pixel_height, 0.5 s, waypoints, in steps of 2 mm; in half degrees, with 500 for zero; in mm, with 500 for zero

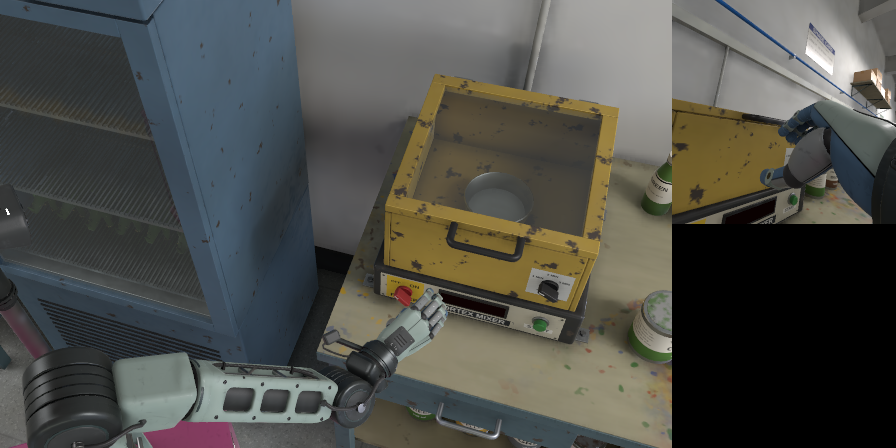R 102 1092 684, 35 48 80, 69 -72 13, 46, tips 13 10 105, 18 69 106, 3 69 105, -10 70 102, -23 71 92. Camera 2147, -3 78 62, 100 4 0

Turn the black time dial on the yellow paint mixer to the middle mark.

R524329500544489474499t500500500i500500500m500500500r500500500l500500500
